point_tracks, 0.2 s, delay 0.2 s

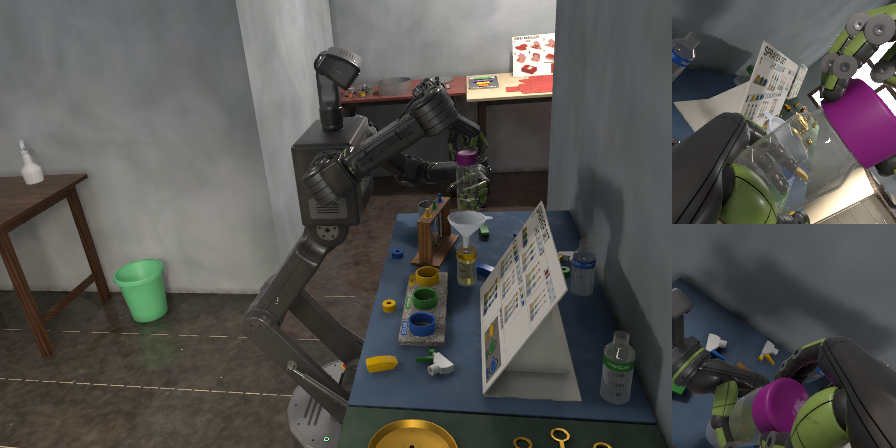R 378 -195 1612, 12 90 42, 97 0 -26, 47, tips 13 15 124, 24 75 125, 6 78 125, -10 43 56, -22 42 51. L 363 -94 1622, -81 35 -47, -57 -31 76, 31, tips 13 -10 123, 22 -63 127, 5 -49 125, -14 -56 121, -29 -73 109. Base. Camera 1642, -11 -90 -41
0: (465.0, 114.9, 1.562)
1: (454.0, 155.9, 1.621)
2: (477.6, 155.2, 1.604)
3: (0.013, 0.015, 0.124)
4: (0.024, 0.075, 0.125)
5: (0.006, 0.078, 0.125)
6: (-0.010, 0.043, 0.056)
7: (-0.022, 0.042, 0.051)
10: (487.8, 177.9, 1.678)
11: (453.2, 188.4, 1.642)
12: (466.0, 193.0, 1.603)
13: (0.013, -0.010, 0.123)
14: (0.022, -0.063, 0.127)
15: (0.005, -0.049, 0.125)
16: (-0.014, -0.056, 0.121)
17: (-0.029, -0.073, 0.109)
base: (0.000, 0.000, 0.000)

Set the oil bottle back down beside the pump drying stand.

0: (465.0, 114.7, 1.562)
1: (457.0, 155.5, 1.620)
2: (474.1, 155.2, 1.606)
3: (0.028, 0.057, 0.110)
4: (0.021, 0.054, 0.120)
5: (0.005, 0.057, 0.119)
6: (-0.011, 0.043, 0.056)
10: (487.3, 177.8, 1.680)
11: (445.1, 185.7, 1.665)
12: (475.2, 196.2, 1.578)
13: (0.016, 0.023, 0.119)
14: (0.021, -0.102, 0.124)
15: (0.005, -0.103, 0.123)
16: (-0.015, -0.107, 0.118)
17: (-0.028, -0.100, 0.104)
